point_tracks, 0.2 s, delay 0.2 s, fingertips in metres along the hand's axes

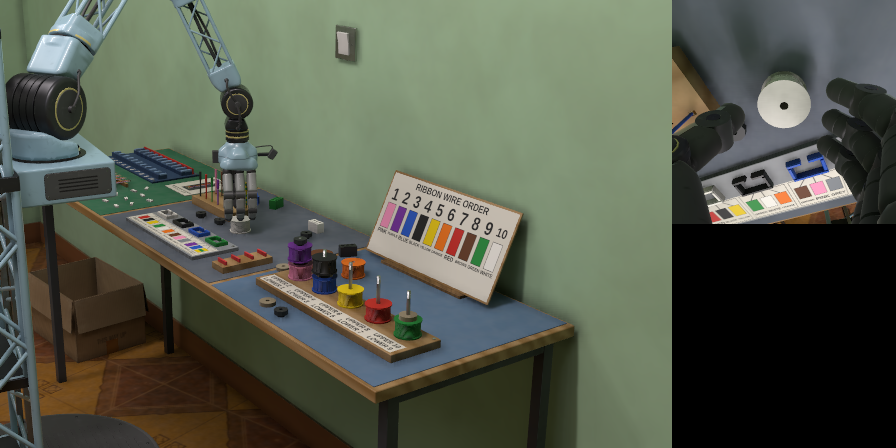R -252 -45 2588, -1 95 31, 16 30 -94, 72, tips 0 -49 176, 30 45 178, 0 46 178, -30 46 178. Base. Camera 821, 1 -95 -31
0: (237.0, 160.8, 2.551)
1: (236.8, 200.6, 2.631)
2: (239.3, 210.7, 2.545)
3 thumb: (0.000, -0.049, 0.176)
4 index: (0.030, 0.045, 0.178)
5 middle: (0.000, 0.046, 0.178)
6 ring: (-0.030, 0.046, 0.178)
base: (0.000, 0.000, 0.000)

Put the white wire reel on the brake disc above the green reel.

0: (238.2, 172.2, 2.561)
1: (238.3, 212.7, 2.631)
2: (240.2, 220.7, 2.565)
3 thumb: (0.000, -0.036, 0.176)
4 index: (0.030, 0.033, 0.178)
5 middle: (0.000, 0.034, 0.178)
6 ring: (-0.030, 0.034, 0.178)
